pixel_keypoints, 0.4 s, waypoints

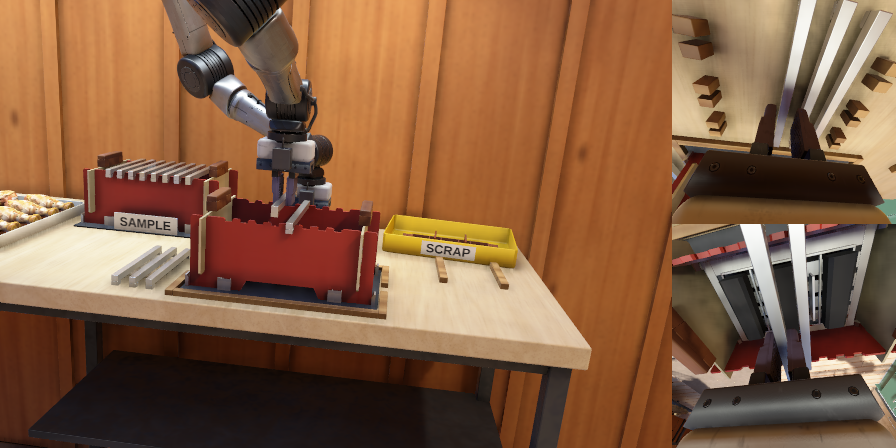R -94 -49 1025, -7 97 25, 99 10 -8, 12. L -65 8 1293, -7 97 25, 99 10 -9, 22. Base. Camera 1219, 7 -97 -25

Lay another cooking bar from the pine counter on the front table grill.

R450380508439476507453479508 L473444505478522505461519505 B500500500
